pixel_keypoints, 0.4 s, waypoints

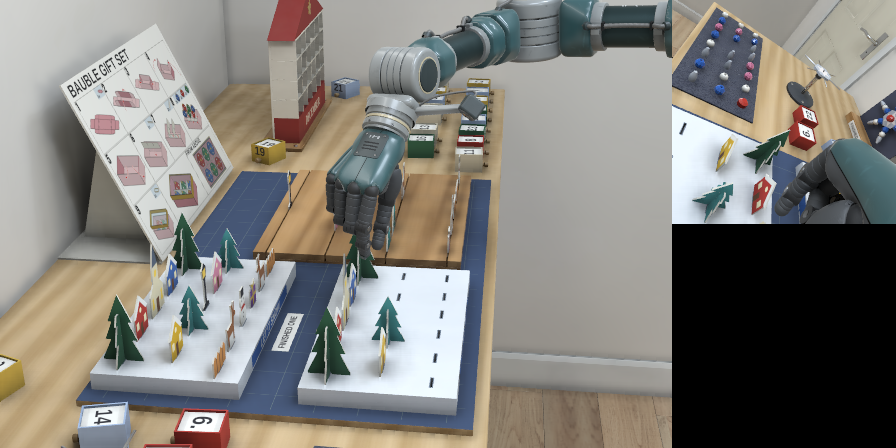R 43 24 1255, -4 95 31, -47 26 -84, 9, tips 15 29 124, 15 64 125, 7 43 74, -10 41 66, -21 39 59. Base. Camera 654, -2 -92 -39

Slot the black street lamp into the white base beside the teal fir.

R507336599509461595492466603t500500500i500500500m500500500r500500500l500500500 B500500500
